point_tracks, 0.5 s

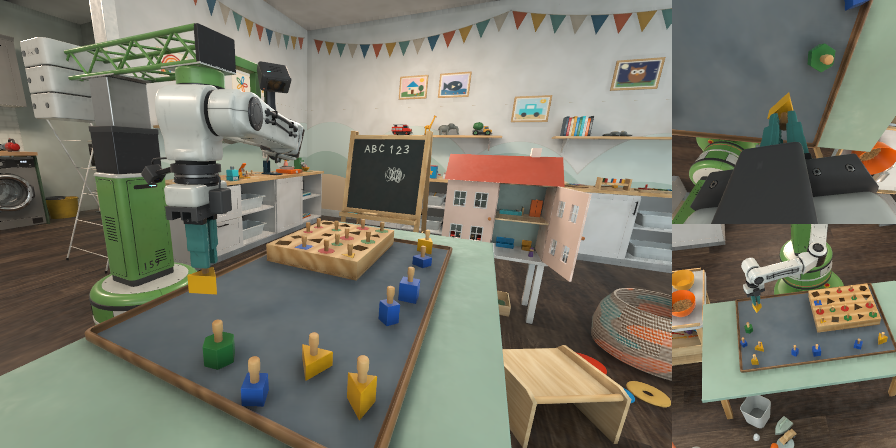R -215 55 492, -2 97 24, -13 24 -96, 12. Base. Camera 1050, 3 -97 -24
0: (197.0, 183.3, 0.463)
1: (208.6, 253.5, 0.507)
2: (197.7, 260.4, 0.476)
base: (0.000, 0.000, 0.000)

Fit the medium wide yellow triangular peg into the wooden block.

0: (252.5, 161.9, 0.549)
1: (257.5, 224.2, 0.588)
2: (252.1, 226.7, 0.569)
